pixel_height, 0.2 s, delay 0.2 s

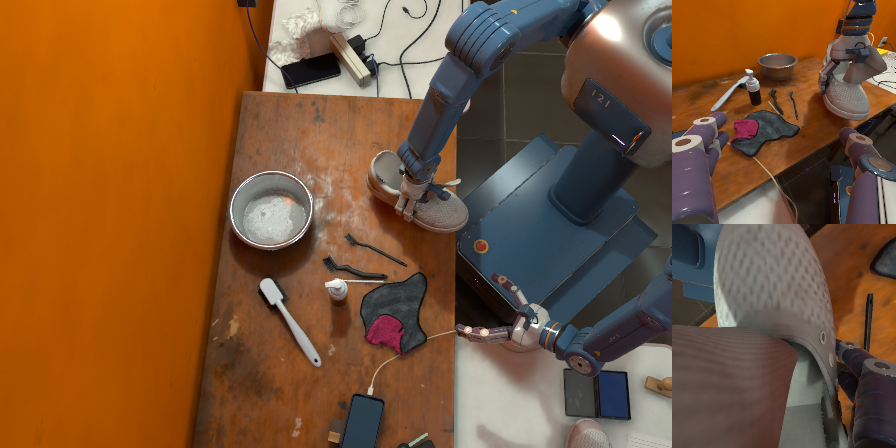R 152 1482 634, 7 100 3, -57 7 -82, 83, tips 0 -53 145, 12 49 147, -12 46 146. L 264 1382 345, -76 42 50, 57 5 82, 124, tips 0 71 146, 12 -70 147, -12 -70 147. Camera 1576, -3 93 36, 100 3 0

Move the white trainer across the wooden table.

R418207089498535504485t500523499i500478498m500477497 L469288160500535495501t500500500i500500500m500500500
